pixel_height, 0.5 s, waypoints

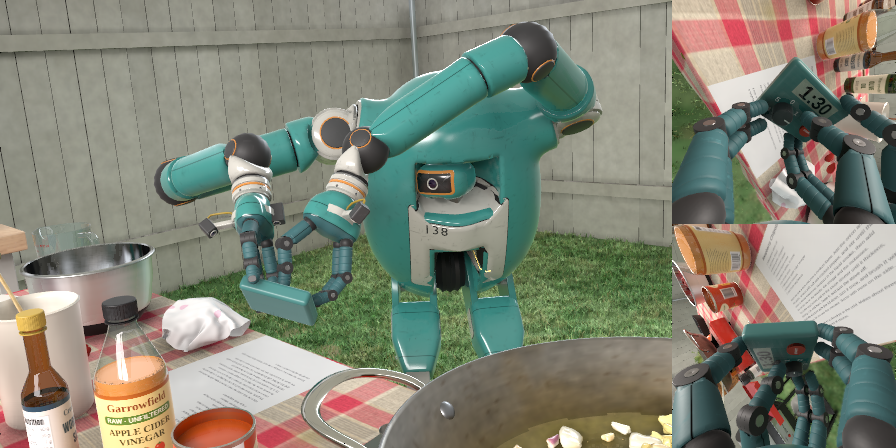R -131 274 910, 8 74 -67, 5 67 74, 74, tips 0 -49 145, 12 42 147, -12 42 147. L -72 279 913, -46 75 -48, -75 -62 -24, 36, tips 0 27 146, 12 -25 147, -12 -27 147. Camera 401, -2 20 98, 100 9 0

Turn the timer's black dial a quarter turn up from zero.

R260287127501500500485t500529496i500478497m500478497 L302272138520504508501t500500500i500500500m500500500
